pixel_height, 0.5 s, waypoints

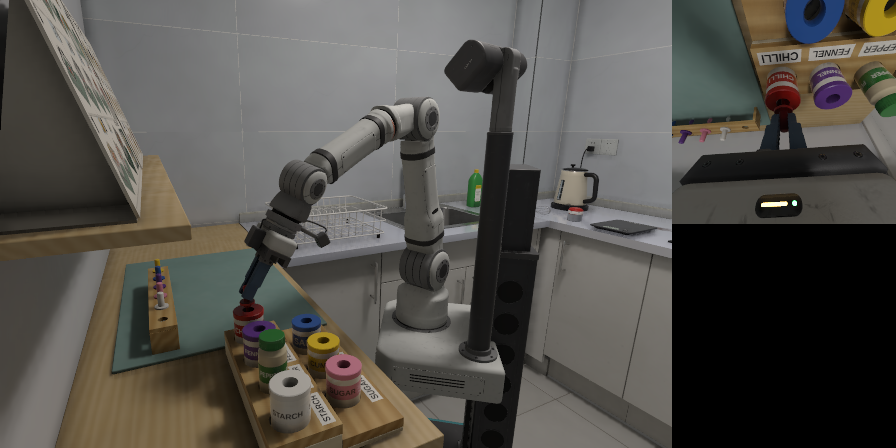R -161 293 664, -45 86 -22, 44 0 -90, 11. Base. Camera 435, 0 24 97, 100 0 0

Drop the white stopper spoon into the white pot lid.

R247298127500500500517 B501500500
